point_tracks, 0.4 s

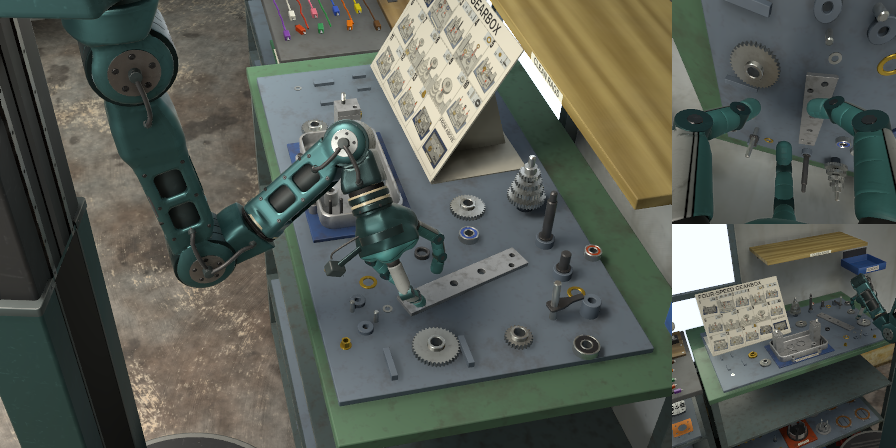R 121 85 1367, 44 65 62, 0 -69 72, 53, tips 0 -35 153, 30 17 152, -30 17 152. Base. Camera 1941, -1 -75 -66
0: (382.9, 228.2, 1.292)
1: (417.1, 297.9, 1.340)
2: (414.2, 262.2, 1.393)
3: (0.000, -0.035, 0.153)
4: (0.030, 0.017, 0.152)
5: (-0.030, 0.017, 0.152)
base: (0.000, 0.000, 0.000)

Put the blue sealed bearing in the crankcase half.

0: (406.3, 210.4, 1.334)
1: (433.8, 280.5, 1.383)
2: (427.0, 247.5, 1.438)
4: (0.030, 0.018, 0.152)
5: (-0.030, 0.018, 0.152)
base: (0.000, 0.000, 0.001)
